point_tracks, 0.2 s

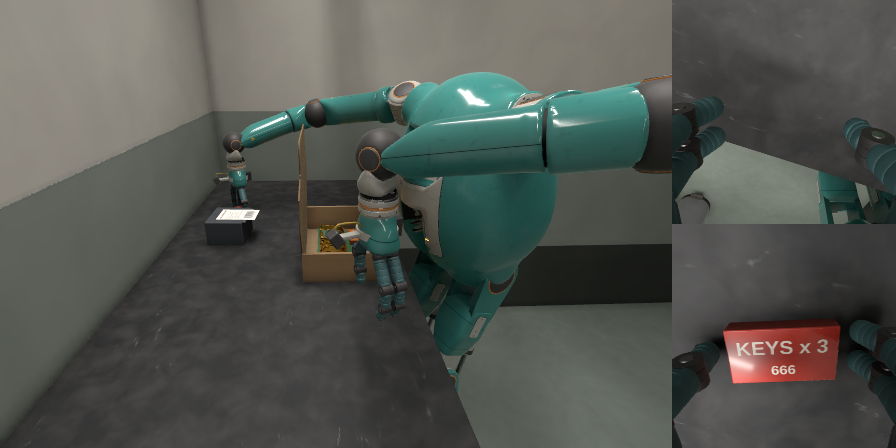R -339 -55 1255, -1 90 43, -46 -39 80, 90, tips 0 -54 146, 12 53 147, -12 53 147. L 63 115 591, 0 91 42, -37 -39 84, 83, tips 0 51 145, 12 -49 147, -12 -50 146. Base. Camera 495, 1 -91 -42
0: (236.7, 175.5, 1.204)
1: (244.3, 213.3, 1.211)
2: (236.8, 202.5, 1.299)
3: (0.000, -0.054, 0.146)
4: (0.012, 0.053, 0.147)
5: (-0.012, 0.053, 0.147)
10: (375.9, 226.8, 0.540)
11: (359.5, 275.0, 0.634)
12: (387.5, 309.2, 0.548)
13: (0.000, 0.051, 0.145)
14: (0.012, -0.049, 0.147)
15: (-0.012, -0.050, 0.146)
base: (0.000, 0.000, 0.000)

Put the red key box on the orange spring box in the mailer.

0: (236.7, 175.3, 1.203)
1: (243.7, 212.4, 1.217)
2: (237.2, 202.9, 1.293)
3: (0.000, -0.043, 0.146)
4: (0.012, 0.044, 0.147)
5: (-0.012, 0.044, 0.147)
10: (375.9, 226.9, 0.540)
11: (359.4, 275.0, 0.635)
12: (387.6, 309.4, 0.547)
